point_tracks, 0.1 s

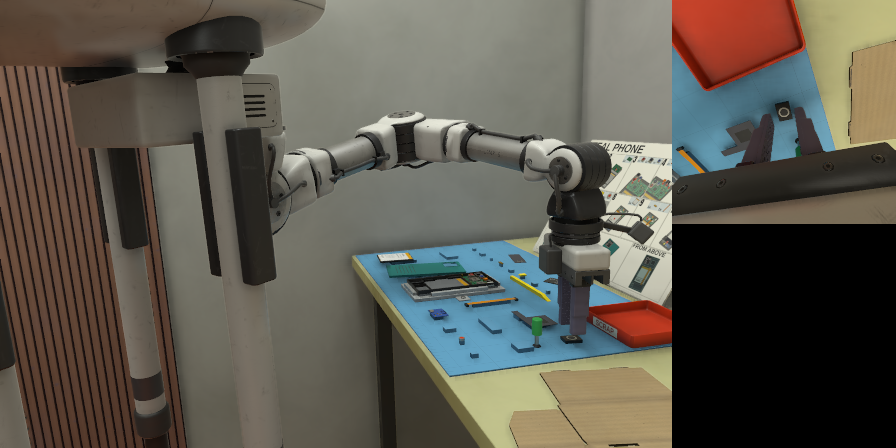R 343 141 770, 6 98 21, 1 21 -98, 27. Base. Camera 346, -6 -98 -20
0: (573.9, 240.0, 0.745)
1: (564.2, 313.9, 0.793)
2: (578.5, 326.4, 0.747)
base: (0.000, 0.000, 0.000)

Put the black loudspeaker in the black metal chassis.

0: (573.7, 248.0, 0.749)
1: (564.0, 321.1, 0.797)
2: (578.4, 334.0, 0.751)
